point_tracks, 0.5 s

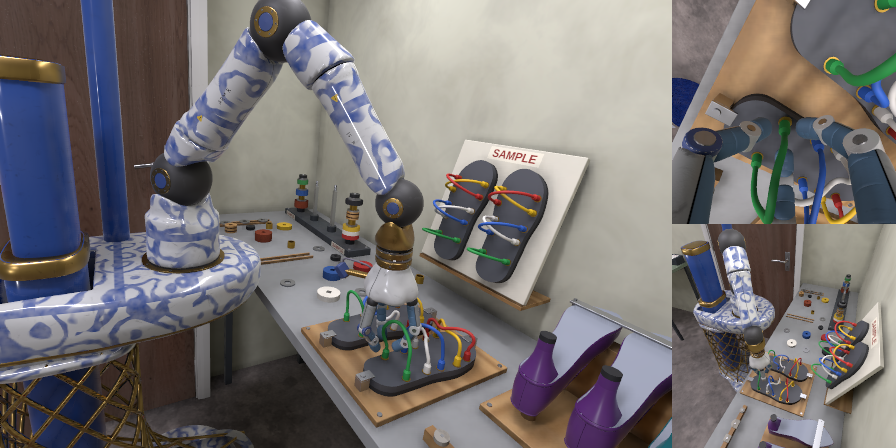R 87 205 659, -4 95 32, 82 -15 56, 25, tips 0 -21 147, 18 10 147, -18 10 147. Base. Camera 451, 9 -95 -29
0: (390.4, 277.9, 0.621)
1: (374.5, 343.0, 0.647)
2: (393.5, 334.6, 0.672)
3: (0.000, -0.021, 0.147)
4: (0.018, 0.010, 0.147)
5: (-0.018, 0.010, 0.147)
base: (0.000, 0.000, 0.000)

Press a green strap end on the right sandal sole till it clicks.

0: (392.8, 281.0, 0.620)
1: (379.5, 344.9, 0.650)
2: (393.4, 338.6, 0.668)
3: (0.000, -0.015, 0.147)
4: (0.013, 0.007, 0.147)
5: (-0.013, 0.007, 0.147)
